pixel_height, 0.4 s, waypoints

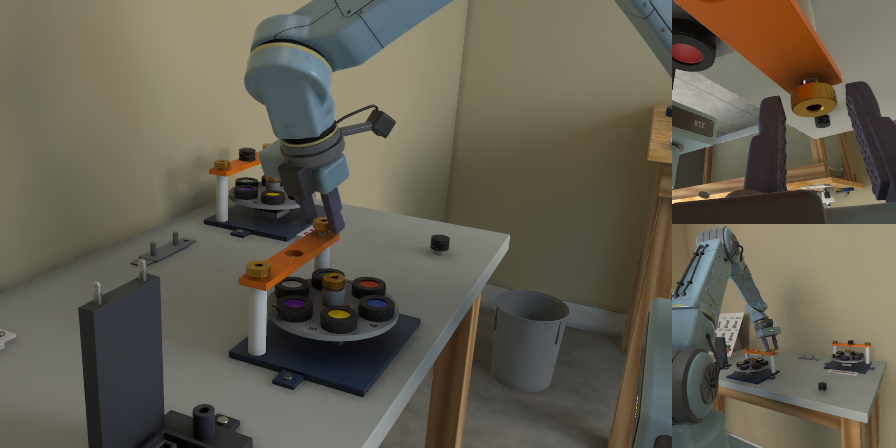R 9 252 756, 26 93 27, -72 0 69, 34. Base. Camera 367, 2 32 95, 100 -5 0

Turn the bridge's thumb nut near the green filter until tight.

R335218115466478528500 B500500500
